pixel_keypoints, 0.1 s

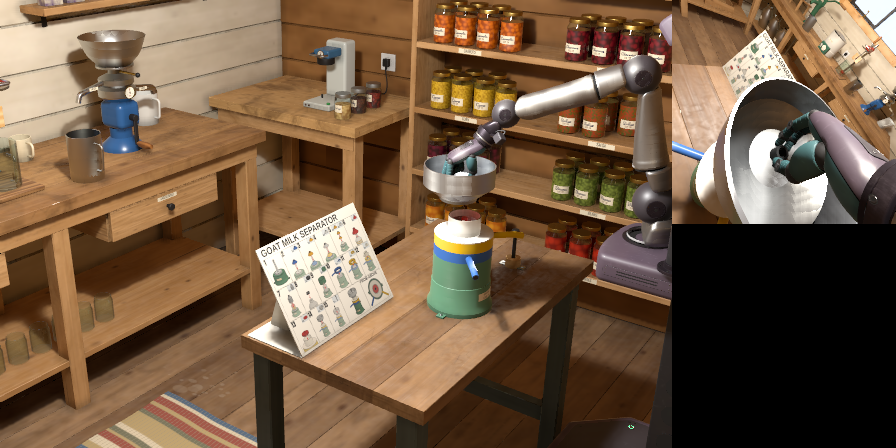R 339 -101 2352, -1 92 40, -100 -3 4, 15, tips 15 31 124, 24 61 125, 6 62 126, -10 43 56, -22 41 51. Base. Camera 1178, 0 -92 -39

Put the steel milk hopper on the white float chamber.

R630397497631459497624459497t502524491i498489496m500486494r500500500l500500500 B500500500
